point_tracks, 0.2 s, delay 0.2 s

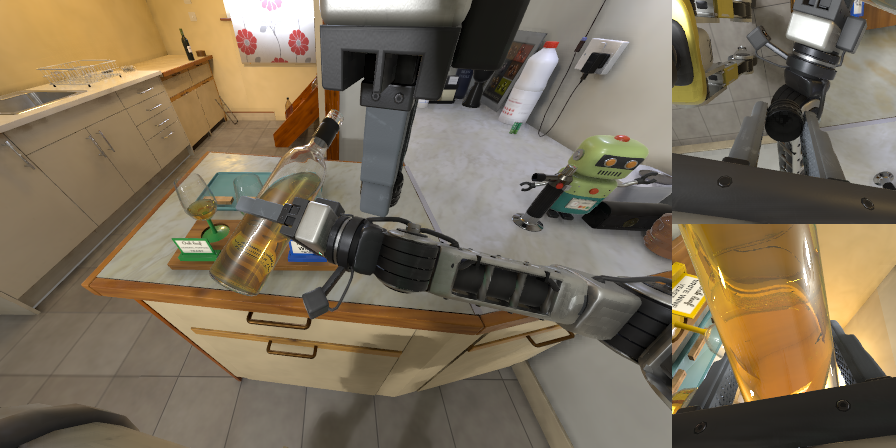R -107 -11 335, -89 -25 37, -27 -34 -90, 73. L 36 -32 173, 0 73 69, 37 -64 67, 31. Base. Head 12 44. Camera 406, 0 -72 -69
0: (335.3, 237.8, 0.291)
1: (279.0, 225.9, 0.377)
2: (243.8, 202.5, 0.294)
10: (423.9, -69.8, 0.091)
11: (388.7, 166.8, 0.190)
12: (373.2, 201.1, 0.156)
base: (0.000, 0.000, 0.000)
head: (0.202, 0.763)

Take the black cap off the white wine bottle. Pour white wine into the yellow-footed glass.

0: (272.1, 260.6, 0.287)
1: (211.5, 255.8, 0.348)
2: (172.4, 231.0, 0.277)
10: (424.5, -70.4, 0.090)
11: (387.7, 170.0, 0.187)
12: (375.3, 197.5, 0.159)
